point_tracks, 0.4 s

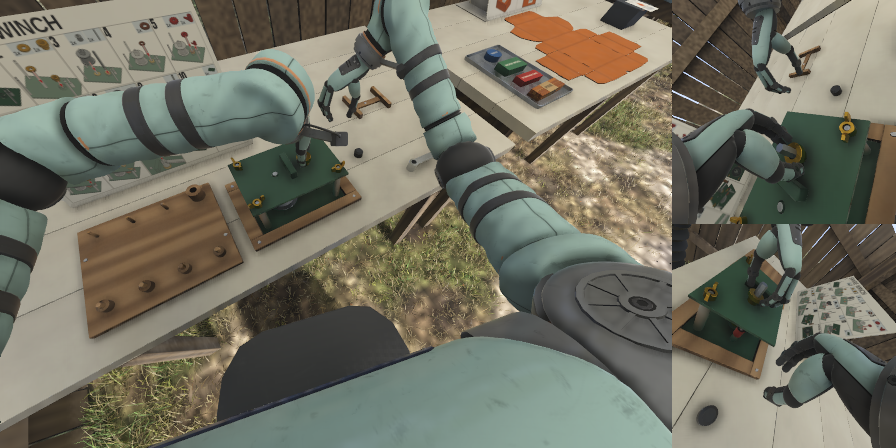R 9 -253 516, -5 46 89, -98 15 -13, 32, tips 13 17 104, 20 62 105, 6 62 105. L -66 -142 451, -5 46 89, 2 89 -46, 31, tips 12 -17 105, 20 -61 105, 6 -61 106. Base. Camera 456, 5 -46 -89
0: (342.6, 54.3, 0.409)
1: (349.7, 112.0, 0.519)
2: (327.6, 114.1, 0.512)
3: (0.013, 0.017, 0.104)
4: (0.020, 0.062, 0.105)
5: (0.006, 0.062, 0.105)
10: (295.6, 94.7, 0.344)
11: (301.5, 162.1, 0.439)
12: (302.6, 143.3, 0.463)
13: (0.012, -0.017, 0.105)
14: (0.020, -0.061, 0.105)
15: (0.006, -0.061, 0.106)
base: (0.000, 0.000, 0.000)

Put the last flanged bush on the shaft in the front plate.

0: (342.5, 54.3, 0.410)
1: (349.7, 112.0, 0.519)
2: (327.6, 114.1, 0.513)
3: (0.012, 0.017, 0.104)
4: (0.020, 0.061, 0.105)
5: (0.006, 0.061, 0.105)
10: (294.6, 90.7, 0.339)
11: (301.0, 159.9, 0.433)
12: (302.1, 140.9, 0.457)
13: (0.012, -0.018, 0.105)
15: (0.006, -0.062, 0.106)
